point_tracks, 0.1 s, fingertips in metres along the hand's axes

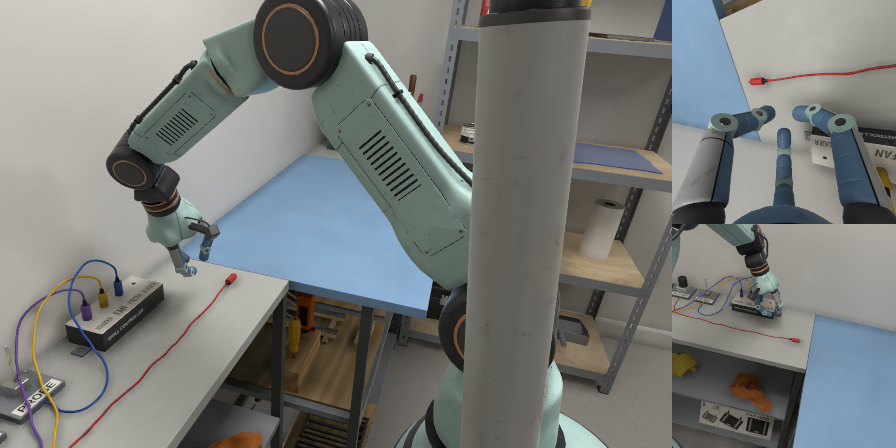R -274 69 892, 10 68 73, -82 47 -32, 24, tips 0 -20 147, 17 10 147, -17 10 146. Base. Camera 556, 7 -90 -42
0: (169.1, 216.0, 0.805)
1: (202.1, 253.7, 0.899)
2: (180.9, 265.0, 0.885)
3 thumb: (0.000, -0.020, 0.147)
4 index: (0.017, 0.010, 0.147)
5 middle: (-0.017, 0.010, 0.146)
base: (0.000, 0.000, 0.000)

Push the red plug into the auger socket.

0: (176.9, 226.4, 0.811)
1: (210.2, 254.3, 0.916)
2: (192.9, 269.7, 0.899)
5 middle: (-0.017, 0.010, 0.147)
